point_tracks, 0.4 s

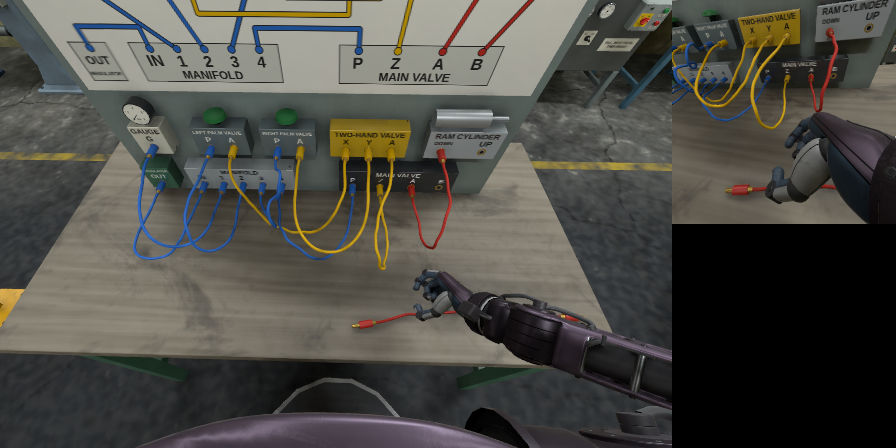R 146 140 557, -70 41 59, 16 -71 68, 17, tips 14 18 90, 14 60 92, 6 36 62, -8 34 55, -18 33 50. Base. Head 2 56. Camera 1444, 0 -56 -83
0: (474.7, 278.7, 0.486)
1: (412.8, 306.5, 0.544)
2: (412.4, 289.1, 0.569)
3: (0.014, 0.018, 0.090)
4: (0.014, 0.060, 0.092)
5: (0.006, 0.036, 0.062)
6: (-0.008, 0.034, 0.055)
7: (-0.018, 0.033, 0.050)
base: (0.000, 0.000, 0.000)
head: (0.027, 0.978)

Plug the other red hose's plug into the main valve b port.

0: (439.5, 293.4, 0.516)
1: (392.3, 322.2, 0.584)
2: (389.2, 303.8, 0.605)
4: (0.014, 0.061, 0.091)
5: (0.006, 0.036, 0.061)
6: (-0.009, 0.034, 0.055)
